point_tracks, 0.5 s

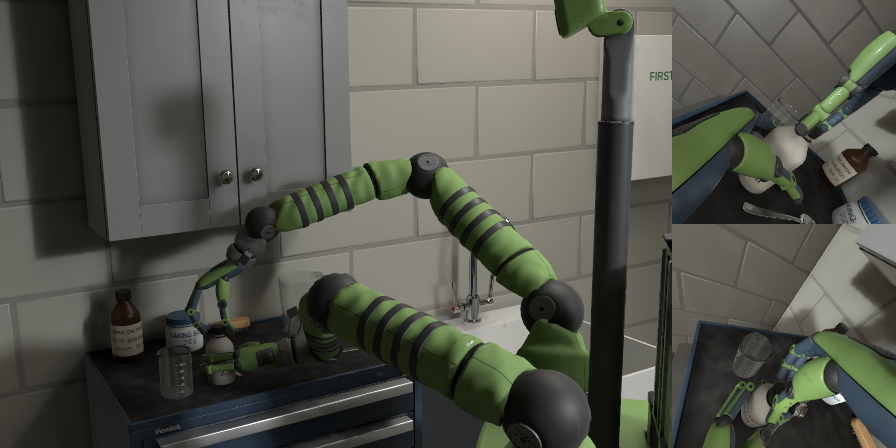R -256 226 1663, 3 98 19, -99 1 11, 47, tips 15 10 146, 23 72 144, 6 72 144. L -263 296 1704, -77 14 62, 60 -17 79, 50, tips 15 -11 148, 24 -75 144, 6 -77 145. Camera 664, -3 -98 -20
0: (213.9, 273.1, 1.640)
1: (232.5, 326.4, 1.660)
2: (202.5, 326.4, 1.667)
3: (0.015, 0.010, 0.146)
4: (0.023, 0.072, 0.144)
5: (0.006, 0.072, 0.144)
10: (255.6, 353.7, 1.630)
11: (228.6, 350.7, 1.731)
12: (206.0, 360.2, 1.676)
13: (0.015, -0.011, 0.148)
14: (0.024, -0.075, 0.144)
15: (0.006, -0.077, 0.145)

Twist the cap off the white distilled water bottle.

0: (213.9, 272.7, 1.641)
1: (222.2, 330.2, 1.635)
2: (212.0, 321.8, 1.693)
4: (0.023, 0.072, 0.143)
10: (255.8, 356.2, 1.631)
11: (226.7, 354.1, 1.727)
12: (208.8, 361.8, 1.684)
13: (0.015, -0.034, 0.148)
14: (0.021, -0.054, 0.139)
15: (0.006, -0.066, 0.142)
